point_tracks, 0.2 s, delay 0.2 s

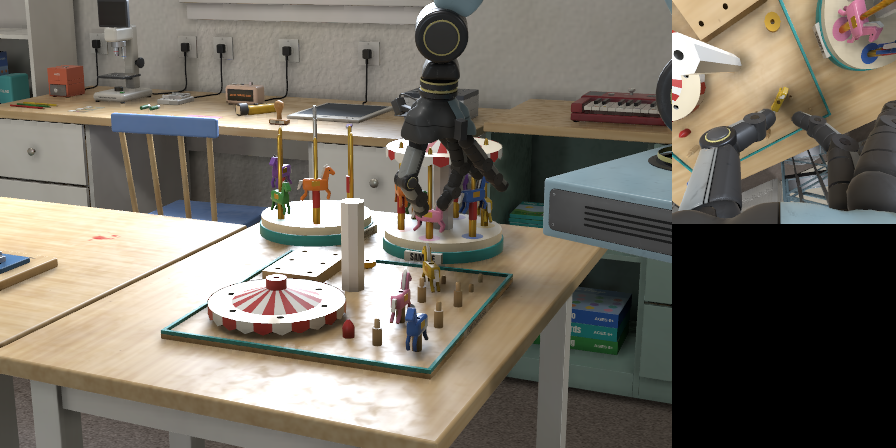R 158 -39 1745, -1 92 40, 82 -22 53, 22, tips 0 -24 176, 30 124 157, 0 21 178, -30 123 159. Base. Camera 575, -1 -97 -26
0: (435.6, 128.7, 1.698)
1: (422.1, 201.6, 1.734)
2: (441.8, 196.3, 1.756)
3: (0.000, -0.024, 0.176)
4: (0.030, 0.124, 0.157)
5: (0.000, 0.021, 0.178)
6: (-0.030, 0.123, 0.159)
base: (0.000, 0.000, 0.000)

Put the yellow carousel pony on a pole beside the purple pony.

0: (429.1, 147.5, 1.719)
1: (420.6, 220.4, 1.752)
2: (444.2, 216.2, 1.764)
5: (0.000, 0.022, 0.178)
6: (-0.030, 0.125, 0.156)
